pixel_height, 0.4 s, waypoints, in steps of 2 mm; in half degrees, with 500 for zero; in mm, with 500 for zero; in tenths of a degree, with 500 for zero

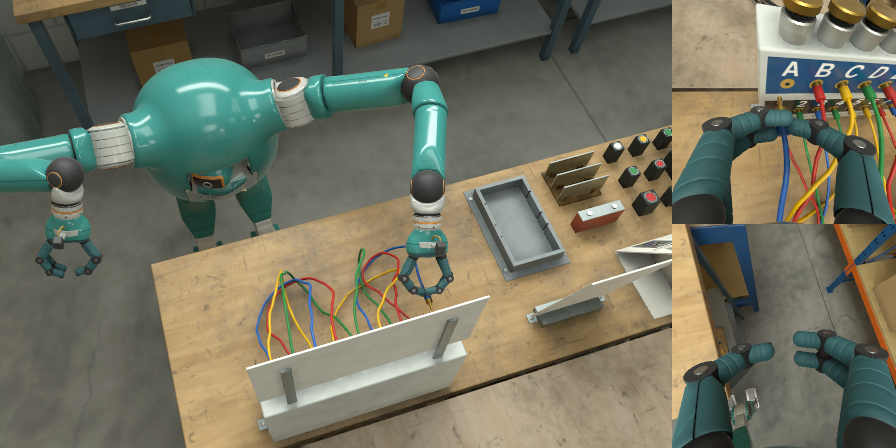R -571 1291 612, -13 82 -56, -98 -18 -4, 18, tips 0 -18 129, 12 17 131, -12 17 130. L 199 1303 569, 1 61 -79, -98 -15 -13, 1, tips 0 12 130, 12 0 127, -12 -13 132. Base. Camera 2390, 0 87 50, 100 0 0

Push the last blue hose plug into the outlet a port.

R069274549500500500501t500500500i500500500m500500500 L418308534500500500499t500492494i500500500m500512494
